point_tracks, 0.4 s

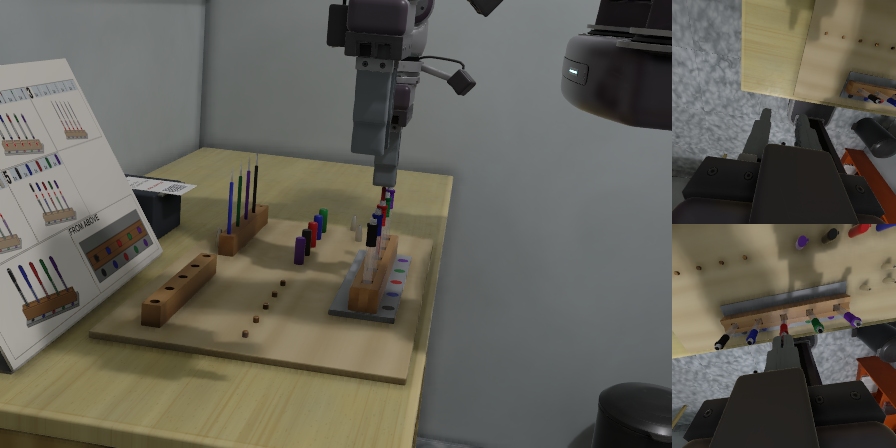R 64 -62 1091, -8 96 25, 17 -24 96, 1. L 32 -79 760, -8 96 25, 17 -24 96, 34. Base. Camera 369, 9 -96 -25
0: (393.0, 82.8, 1.061)
1: (383.1, 177.0, 1.080)
2: (384.9, 174.0, 1.101)
10: (383.3, 0.2, 0.730)
11: (374.1, 132.5, 0.786)
12: (366.5, 140.7, 0.734)
base: (0.000, 0.000, 0.000)

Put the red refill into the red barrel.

0: (392.3, 95.6, 1.065)
1: (382.0, 189.1, 1.085)
2: (383.7, 186.1, 1.104)
base: (0.000, 0.000, 0.001)
